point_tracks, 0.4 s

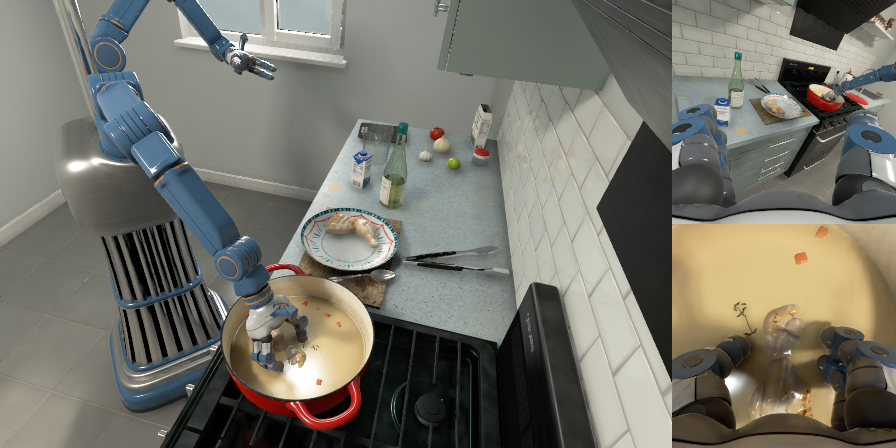R -103 259 852, 40 88 25, -60 46 -65, 62, tips 0 -43 116, 15 42 118, -15 41 117. L -283 -534 1399, 65 54 -53, -68 10 -73, 115, tips 0 72 116, 15 -71 117, -15 -71 117. Camera 1720, 5 -79 -61
0: (259.8, 298.9, 0.822)
1: (298.7, 334.0, 0.879)
2: (271.8, 360.0, 0.825)
3: (0.000, -0.043, 0.116)
4: (0.015, 0.042, 0.118)
5: (-0.015, 0.041, 0.117)
10: (234.7, 56.4, 1.463)
11: (235.9, 64.1, 1.350)
12: (268.4, 71.1, 1.448)
13: (0.000, 0.072, 0.116)
14: (0.015, -0.071, 0.117)
15: (-0.015, -0.071, 0.117)

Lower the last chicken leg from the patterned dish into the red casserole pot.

0: (258.2, 280.9, 0.790)
1: (301.0, 316.3, 0.852)
2: (267.9, 347.1, 0.789)
3: (0.000, -0.051, 0.116)
4: (0.015, 0.050, 0.117)
5: (-0.015, 0.049, 0.117)
